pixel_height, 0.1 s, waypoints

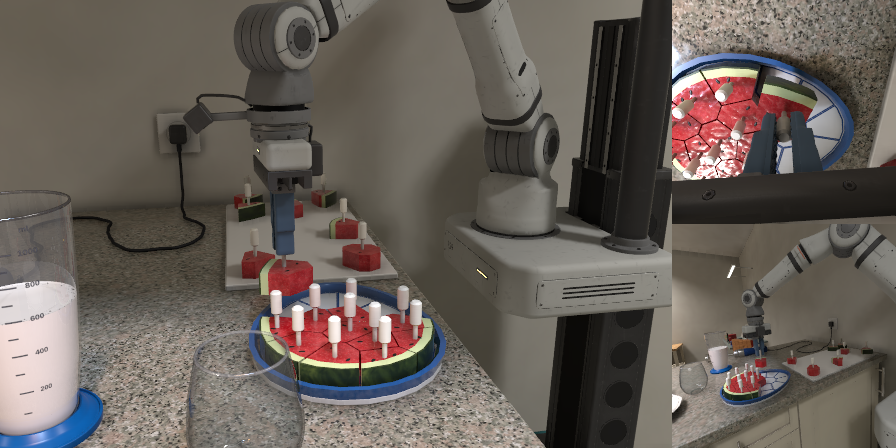R -63 210 656, 0 100 0, -26 0 96, 11. Camera 323, 0 28 96, 100 1 0

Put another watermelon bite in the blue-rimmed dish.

R283252100500498500498
